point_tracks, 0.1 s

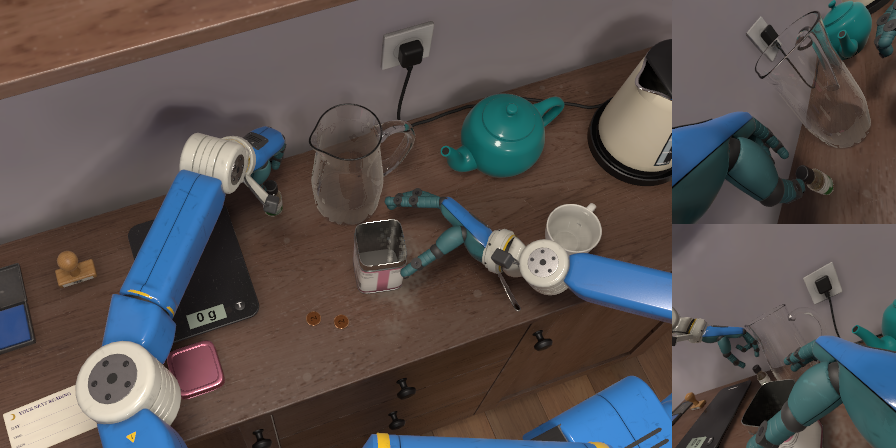R 98 18 1291, -93 28 24, -16 -89 43, 96, tips 15 -12 123, 21 106 124, 4 106 125. L -108 -76 1350, -1 44 90, -42 82 -40, 20, tips 15 -23 124, 15 -72 125, 6 -44 73. Base. Camera 1297, 0 -44 -90
0: (476.5, 212.6, 1.263)
1: (407.0, 269.9, 1.266)
2: (392.5, 201.2, 1.316)
3: (0.015, -0.012, 0.123)
4: (0.021, 0.106, 0.124)
5: (0.004, 0.106, 0.125)
10: (261.7, 135.1, 1.242)
11: (261.4, 185.2, 1.342)
12: (272.7, 165.1, 1.358)
13: (0.015, -0.023, 0.124)
14: (0.015, -0.072, 0.125)
15: (0.006, -0.044, 0.073)
base: (0.000, 0.000, 0.000)

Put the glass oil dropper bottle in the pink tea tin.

0: (465.9, 221.8, 1.288)
1: (397.8, 278.0, 1.291)
2: (383.9, 210.6, 1.341)
3: (0.015, -0.010, 0.124)
4: (0.021, 0.103, 0.125)
5: (0.004, 0.104, 0.125)
10: (263.2, 141.9, 1.261)
11: (263.4, 189.7, 1.362)
12: (273.2, 172.2, 1.376)
13: (0.015, -0.025, 0.124)
14: (0.015, -0.070, 0.125)
15: (0.006, -0.044, 0.074)
